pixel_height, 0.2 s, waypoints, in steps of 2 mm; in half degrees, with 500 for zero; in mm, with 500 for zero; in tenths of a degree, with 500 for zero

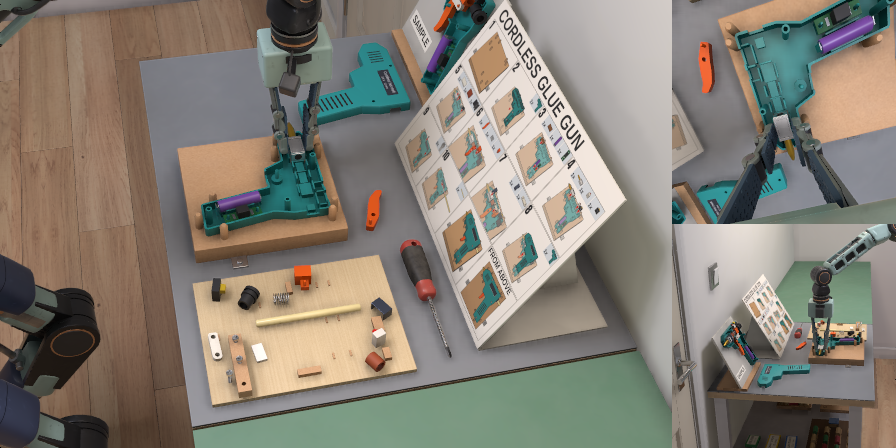R -34 993 1092, 0 100 1, -98 1 -22, 24. Base. Camera 1880, 2 73 68, 100 -3 0

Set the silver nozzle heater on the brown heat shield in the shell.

R294136443500500500511 B500500500
